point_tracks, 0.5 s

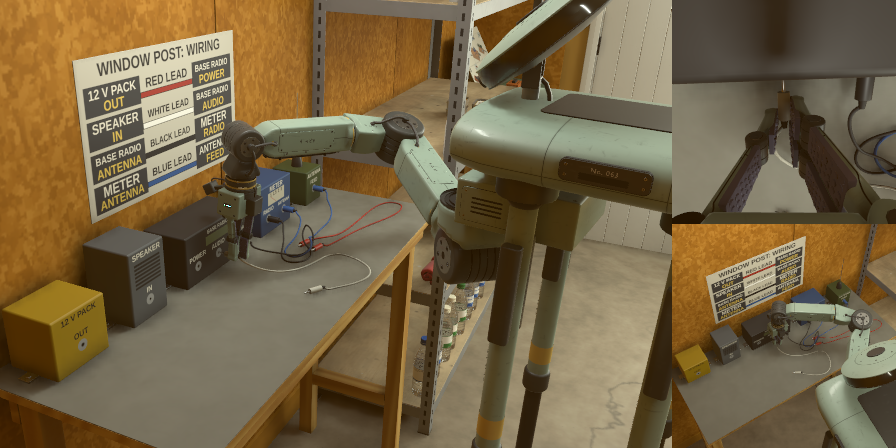R -212 57 1459, -12 90 43, 45 -33 83, 11. Base. Camera 1531, 3 -92 -39
0: (238.4, 198.3, 1.408)
1: (231.0, 252.4, 1.446)
2: (239.2, 247.1, 1.472)
base: (0.000, 0.000, 0.000)

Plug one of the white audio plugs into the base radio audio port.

0: (233.0, 197.0, 1.413)
1: (228.2, 250.4, 1.455)
2: (233.7, 246.9, 1.472)
